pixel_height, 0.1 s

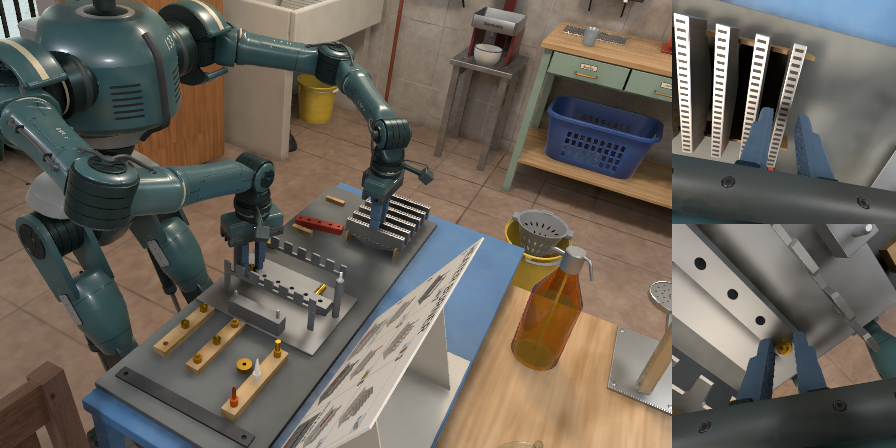R -98 705 884, 0 100 0, -85 0 -52, 20. L 159 671 1030, 0 100 0, -48 0 -88, 22. Base. Camera 759, 6 56 83, 100 -10 0

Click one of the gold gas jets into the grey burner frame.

R251263055500500500507 L377220087500500500500
